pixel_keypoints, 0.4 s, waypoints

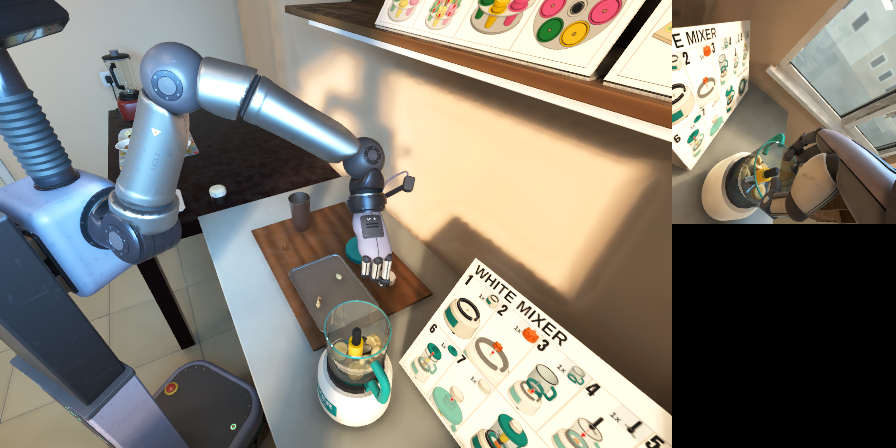R 71 89 586, 1 78 62, 12 62 -78, 15, tips 14 20 90, 14 58 92, 6 37 61, -8 33 55. Base. Camera 726, -1 -78 -62

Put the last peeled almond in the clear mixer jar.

R542474649533541622544554640t500500500i500500500m499500501r500500501 B500500500
